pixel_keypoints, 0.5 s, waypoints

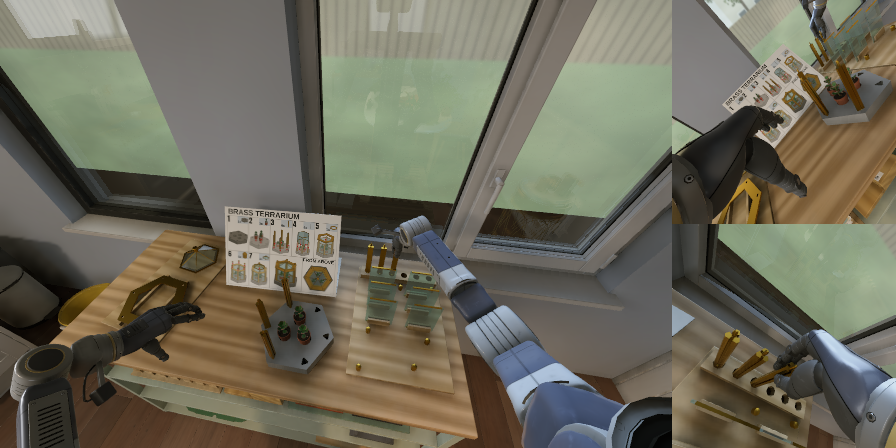R 215 101 882, -1 76 65, 17 -64 75, 4, tips 15 36 124, 24 54 126, 5 57 125, -9 40 59, -21 40 54. L -390 282 633, 19 53 83, -54 76 -36, 96, tips 15 12 123, 21 -106 124, 4 -106 125, -13 -107 122, -28 -104 102. Base. Camera 803, 0 -76 -66

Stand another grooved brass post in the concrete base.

R568483451561527460561522451t501510497i498493497m500495498r499502497l500502498 L308651499329696500363634500
